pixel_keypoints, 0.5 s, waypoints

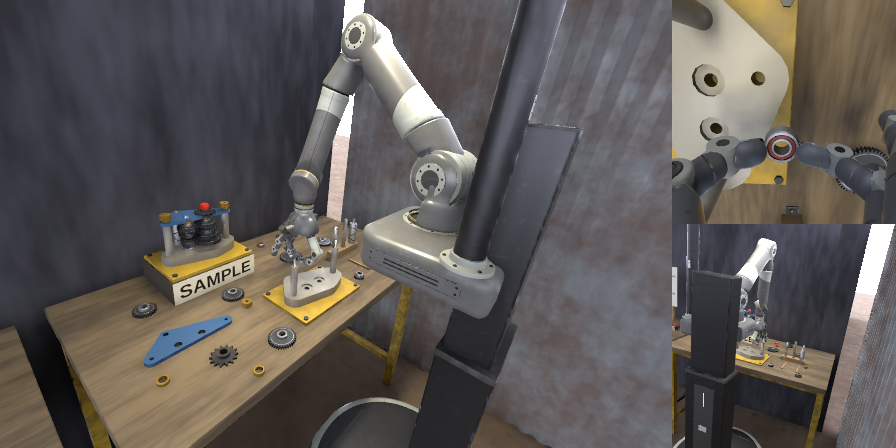R -121 120 1028, -10 92 38, -78 -31 55, 26, tips 0 -28 158, 30 100 175, 0 22 160, -30 100 175. Base. Camera 589, 9 -92 -37

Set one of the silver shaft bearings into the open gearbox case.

R485517462486570466479564459t500505498i500500500m500492497r500500500 B500500500
